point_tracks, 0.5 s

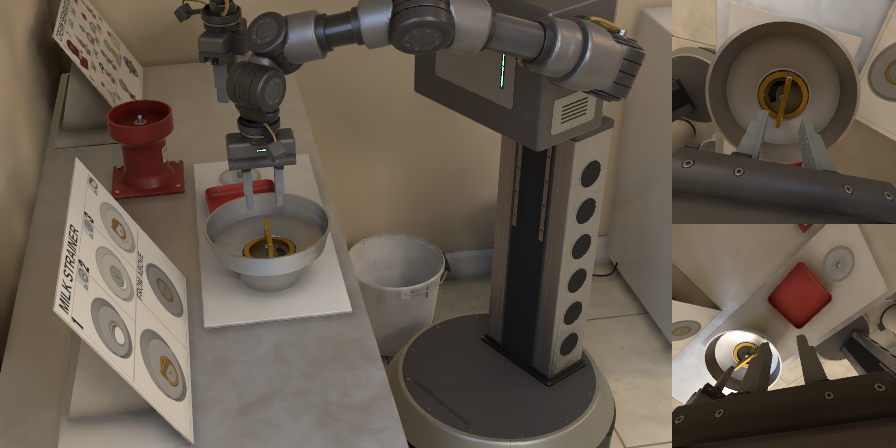R -193 -238 1766, 2 85 52, 31 -51 81, 32. L -121 -42 1678, 3 85 53, -99 10 -11, 38. Base. Camera 1006, -2 -85 -53
0: (221.4, 26.1, 1.703)
1: (221.2, 96.0, 1.745)
2: (232.6, 84.6, 1.787)
10: (258.9, 135.2, 1.615)
11: (246.6, 200.2, 1.675)
12: (280.7, 196.8, 1.681)
base: (0.000, 0.000, 0.000)

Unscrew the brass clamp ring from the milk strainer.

0: (221.6, 26.0, 1.703)
1: (221.3, 95.9, 1.745)
2: (232.8, 84.4, 1.787)
10: (260.8, 148.3, 1.628)
11: (247.9, 212.3, 1.688)
12: (281.8, 209.1, 1.694)
